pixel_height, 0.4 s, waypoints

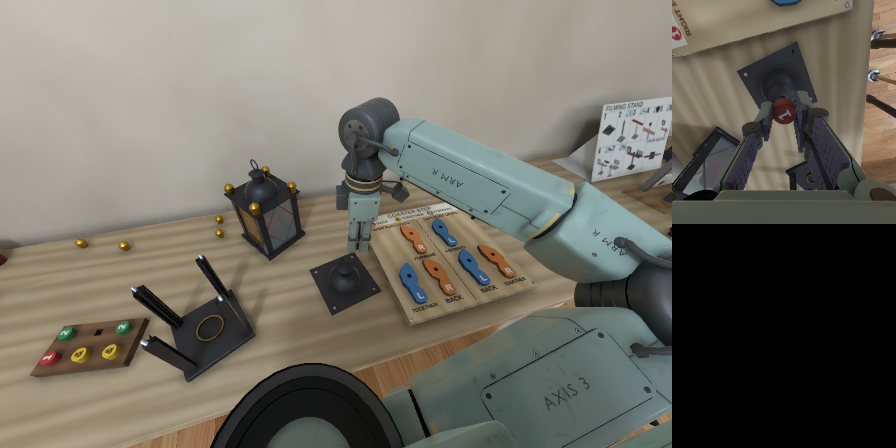R 46 383 336, -1 100 0, 5 0 -100, 24. Base. Camera 571, 0 71 71, 100 0 0

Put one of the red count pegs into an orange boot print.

R412250128501526499491 B500500500
